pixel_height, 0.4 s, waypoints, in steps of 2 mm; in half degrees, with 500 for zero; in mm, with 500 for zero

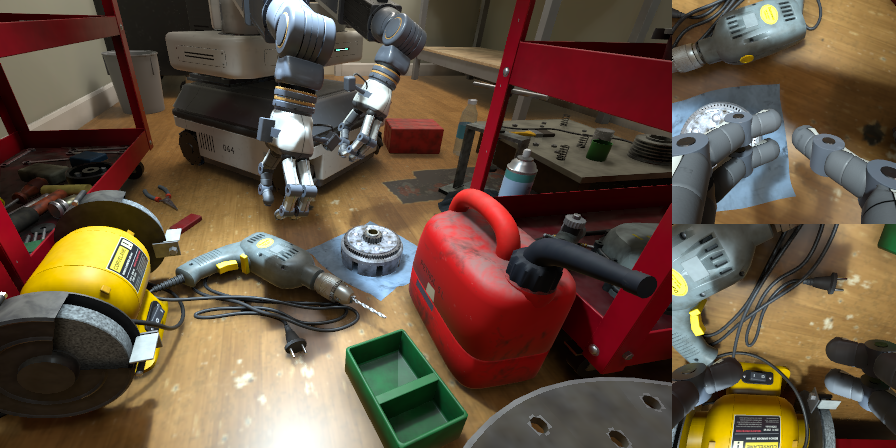R -84 265 472, -18 96 -23, 53 -11 -84, 53, tips 0 -36 133, 12 34 134, -12 34 134. L 30 253 709, -43 87 -26, -50 1 86, 7, tips 0 14 143, 12 -10 145, -12 -10 145. Camera 467, 1 52 85, 100 -3 0

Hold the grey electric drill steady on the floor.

R303222087487547487500t500500500i500500500m500500500 L332167095466546495505t500501502i500496502m500496502
